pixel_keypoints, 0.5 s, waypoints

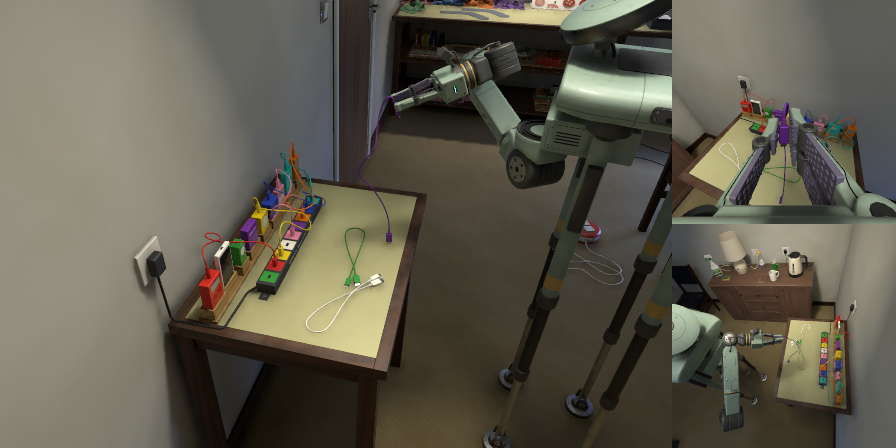R 155 -286 1185, -92 35 15, -9 -58 81, 12. Base. Camera 872, 0 -81 -58

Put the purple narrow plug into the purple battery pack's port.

R551380518502398525503391517 B500500500
